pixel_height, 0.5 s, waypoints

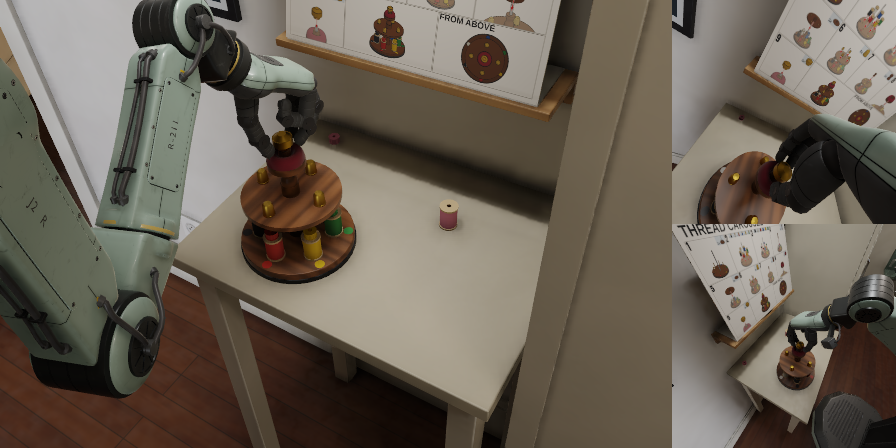R -124 591 778, 0 100 -1, 76 1 65, 30, tips 18 32 148, 31 81 150, 8 81 150, -13 51 67. Camera 800, -5 70 71, 100 8 0

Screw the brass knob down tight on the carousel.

R280138209501420501502t501498500i500501500m500501500r500497512
